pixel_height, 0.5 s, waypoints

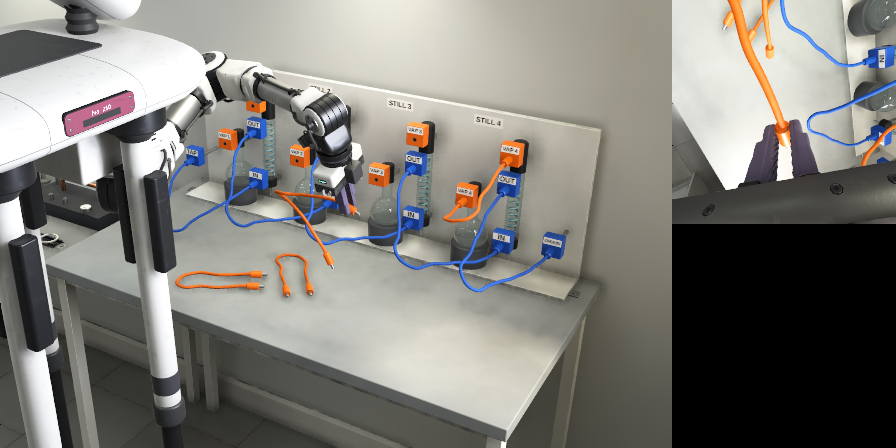R 27 734 1573, 19 94 27, 51 -33 79, 14. Base. Camera 999, 0 44 90, 100 -1 0

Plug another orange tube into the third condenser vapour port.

R366172312507434486486
